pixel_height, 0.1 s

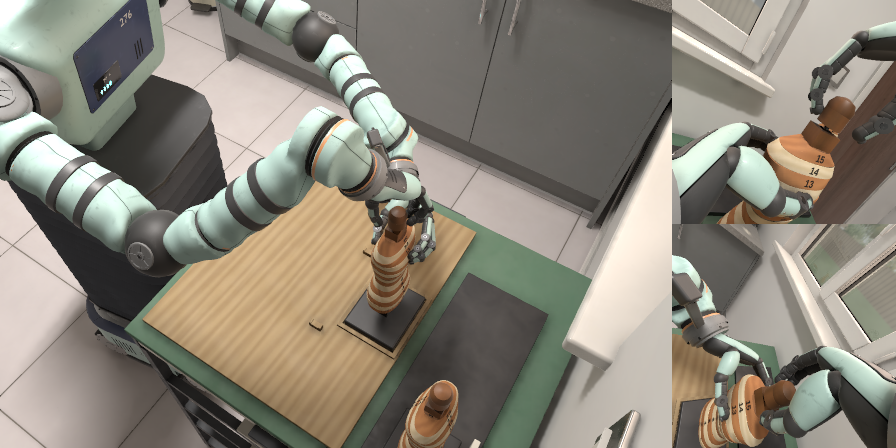R 79 679 487, 0 100 -1, 99 1 17, 32, tips 12 17 104, 20 61 105, 5 61 105. L 86 760 490, -48 21 -85, -87 0 49, 47, tips 13 -9 104, 21 -68 105, 6 -70 105. Base. Camera 983, 0 82 57, 100 1 0

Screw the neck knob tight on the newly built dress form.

R395218304501450500500t500500500i500500500m500500500 L394247222500500500485t497482497i499508499m500510498 B500500500
